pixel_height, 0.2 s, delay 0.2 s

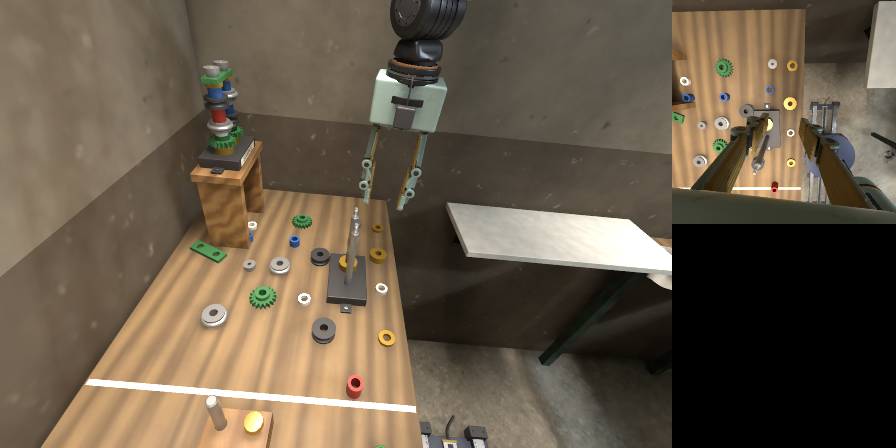R 138 355 566, -1 100 -1, 98 1 -20, 62. Base. Camera 566, 5 62 78, 100 -8 0

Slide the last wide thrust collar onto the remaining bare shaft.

R383225113501502499500 B500500500
